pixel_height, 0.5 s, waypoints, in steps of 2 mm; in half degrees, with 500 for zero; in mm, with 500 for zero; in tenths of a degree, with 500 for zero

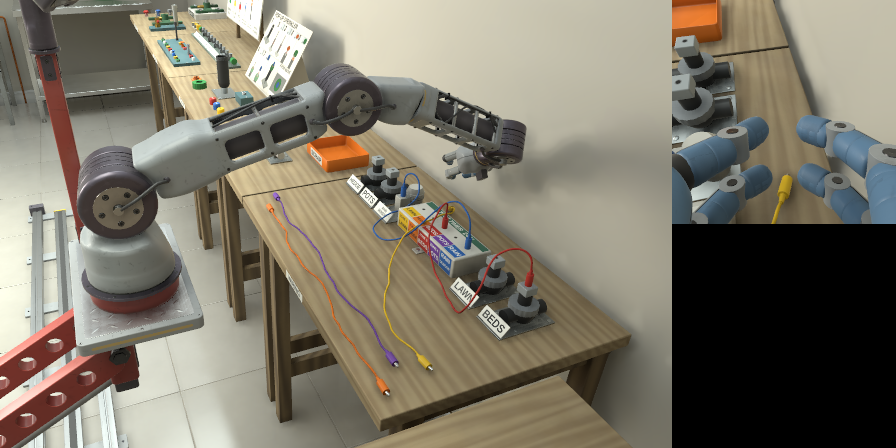R 319 617 1325, -17 60 78, 97 -1 23, 18, tips 18 -17 147, 18 16 147, -18 17 147, -18 -16 146. Base. Camera 1602, 1 51 86, 100 -2 0

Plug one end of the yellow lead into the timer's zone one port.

R452200445467527497501t500500500i500500500m500500500r500500500 B500500500
